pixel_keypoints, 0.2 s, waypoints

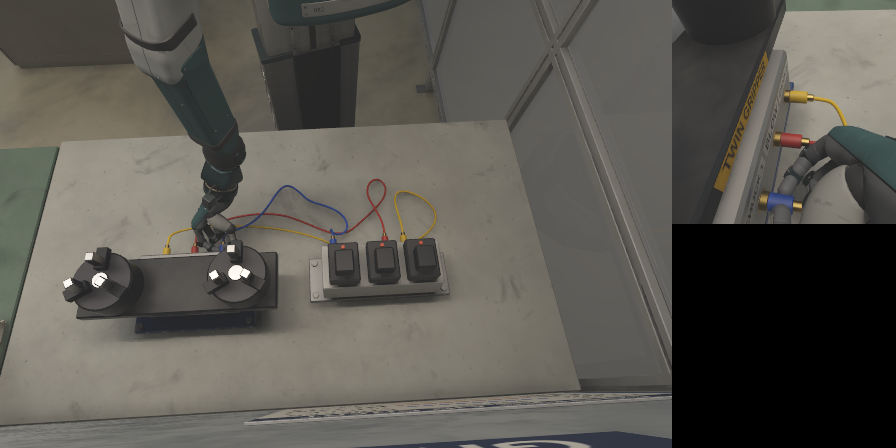R -238 61 846, 34 85 40, -87 12 48, 2, tips 16 35 106, 20 59 109, 6 44 63. Base. Camera 844, -1 -39 -92

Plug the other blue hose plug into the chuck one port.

R362468499393540498383541502t499497500i499503500m500500500 B500500500
